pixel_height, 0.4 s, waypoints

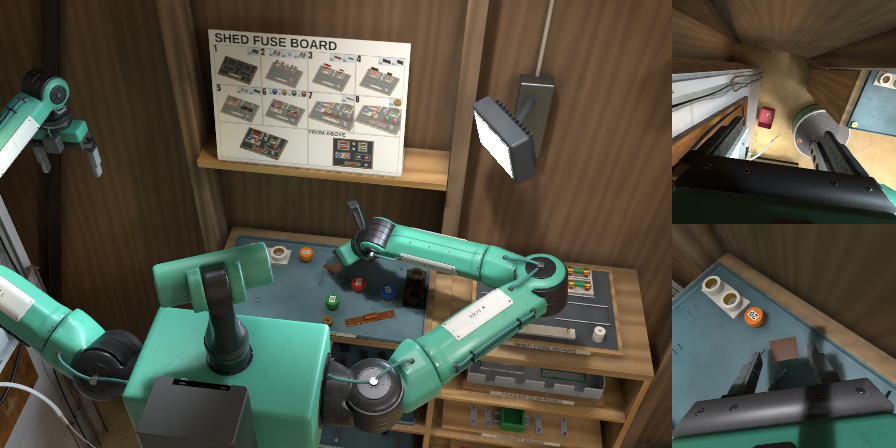R -7 1322 1266, -40 77 50, 77 -1 63, 62. L -607 1046 1277, 0 100 0, 99 0 -15, 110. Base. Camera 1387, -1 69 72, 100 2 0

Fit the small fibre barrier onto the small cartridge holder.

R338259039500497501500 L071167341 B500500500
